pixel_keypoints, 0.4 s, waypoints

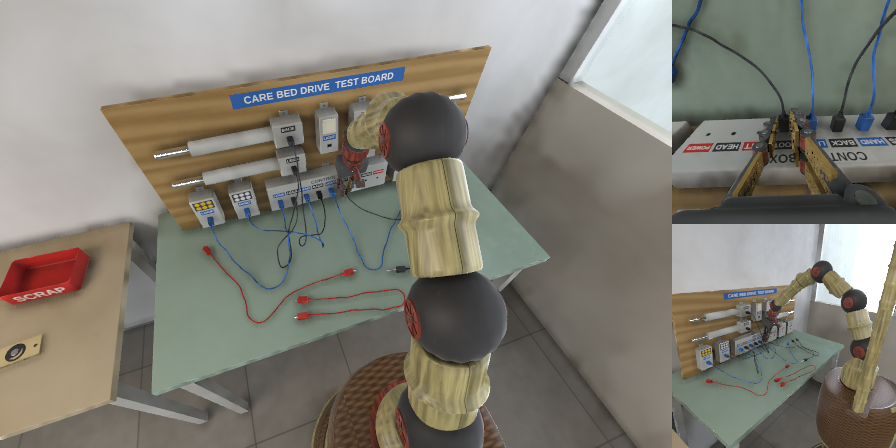R 34 -126 1042, -9 38 92, -95 26 -20, 18. Base. Head -19 52. Camera 1648, 0 -62 -79

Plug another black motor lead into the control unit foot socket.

R512415506510441504504443508 B500500500 E500500
